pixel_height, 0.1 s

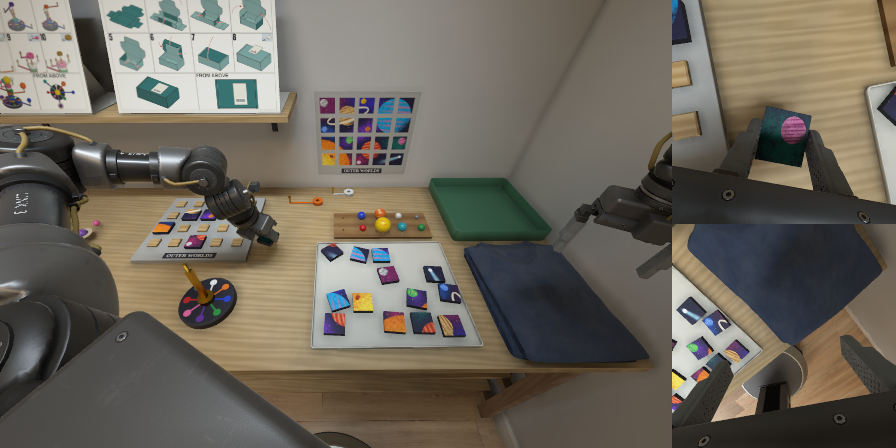R 462 338 279, 0 100 0, 88 0 -48, 110. L -202 525 513, 16 91 37, 92 0 -39, 45. Base. Head 29 43. Camera 609, 0 68 73, 100 0 0

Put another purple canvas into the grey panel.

R600256271 L252229075500484500498 B500500500
